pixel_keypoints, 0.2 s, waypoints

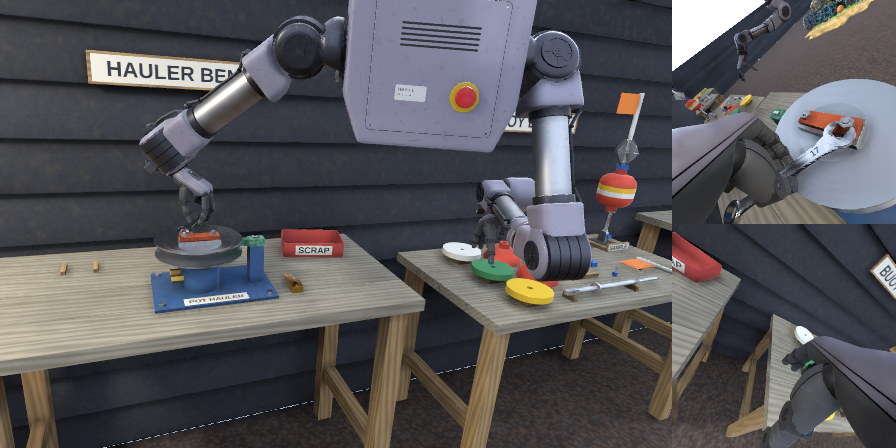R 410 77 1279, -8 95 31, -1 -31 95, 96, tips 15 -12 123, 26 105 124, 5 106 125, -16 106 122, -40 102 103. L -386 -14 1285, -6 95 30, -99 -9 8, 12, tips 15 -31 124, 21 -58 125, 5 -58 125, -12 -43 55, -28 -40 51. Base. Camera 580, 8 -95 -31

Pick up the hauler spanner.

R654478500 L358428498356490498363492499t503479493i499512495m500507497r500500500l500500500 B500500500
